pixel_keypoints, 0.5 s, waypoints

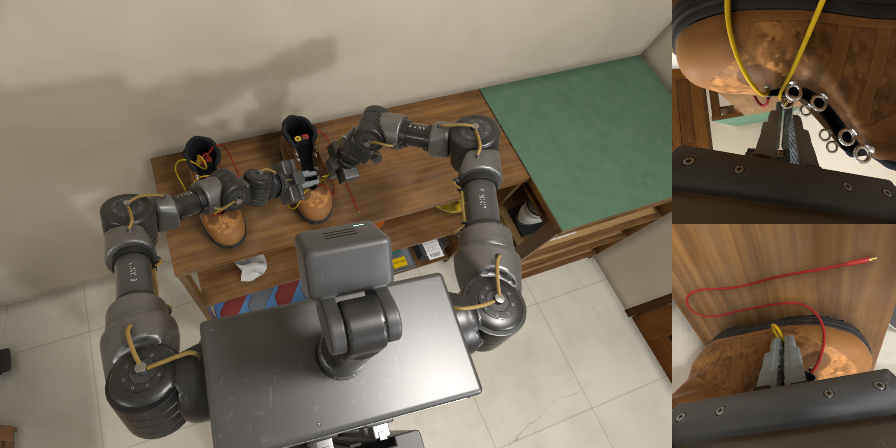R -12 -147 1291, -33 23 92, 33 94 -11, 4. L -66 -129 1247, 63 -19 75, -29 -96 0, 14. Base. Camera 1196, 10 -42 -90

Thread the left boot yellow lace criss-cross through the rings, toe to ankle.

R504403496490422496491429497 L446438509474422508478439508 B500500500
